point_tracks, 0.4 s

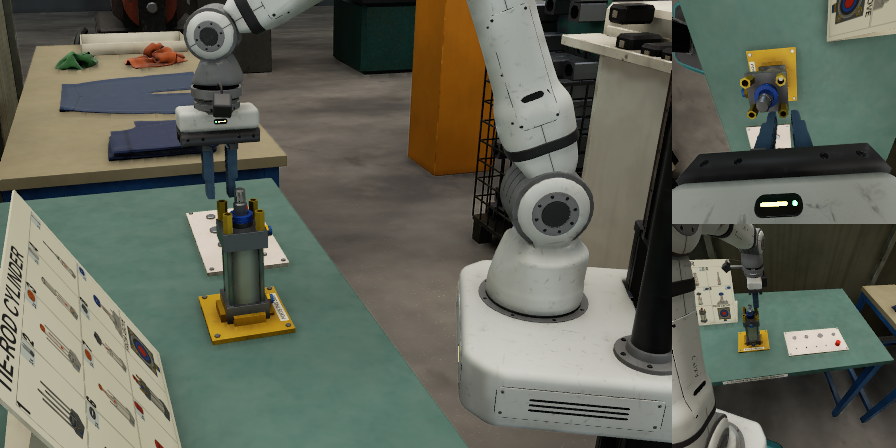R -169 -52 1073, -2 93 38, -95 10 -30, 19. Base. Camera 573, 1 -92 -39
0: (216.1, 106.9, 1.027)
1: (232.8, 186.5, 1.079)
2: (206.2, 188.9, 1.067)
base: (0.000, 0.000, 0.000)

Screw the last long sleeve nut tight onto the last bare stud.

0: (215.8, 106.9, 1.028)
1: (225.6, 183.7, 1.090)
2: (213.6, 192.0, 1.055)
